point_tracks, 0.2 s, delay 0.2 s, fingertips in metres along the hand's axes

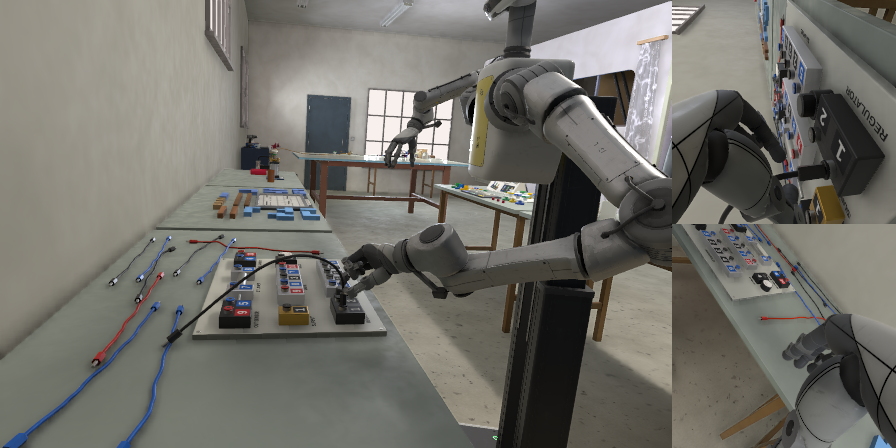R 263 -235 1729, -5 98 20, -80 8 -59, 104, tips 9 -10 133, 25 112 135, 7 113 135, -11 113 131. L 14 134 926, -83 55 6, 15 33 -93, 13, tips 16 -30 122, 18 -72 124, 7 -47 76, -11 -44 71. Base. Camera 400, 5 -98 -20
0: (404.6, 132.0, 1.705)
1: (413.1, 163.3, 1.765)
2: (390.6, 163.2, 1.692)
3 thumb: (0.009, -0.010, 0.133)
4 index: (0.025, 0.112, 0.135)
5 middle: (0.007, 0.113, 0.135)
6 ring: (-0.011, 0.113, 0.131)
10: (389.6, 255.5, 0.918)
11: (343.0, 290.5, 0.910)
12: (340.4, 283.1, 0.941)
13 thumb: (0.016, -0.030, 0.122)
14 index: (0.018, -0.072, 0.124)
15 middle: (0.007, -0.047, 0.076)
16 ring: (-0.011, -0.044, 0.071)
base: (0.000, 0.000, 0.000)

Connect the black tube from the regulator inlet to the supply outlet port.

0: (404.4, 132.1, 1.705)
1: (413.0, 163.3, 1.765)
2: (390.5, 163.2, 1.692)
10: (396.3, 251.6, 0.913)
11: (349.1, 286.2, 0.909)
12: (346.9, 279.1, 0.939)
13 thumb: (0.016, -0.031, 0.122)
14 index: (0.017, -0.071, 0.123)
15 middle: (0.007, -0.047, 0.081)
16 ring: (-0.011, -0.043, 0.071)
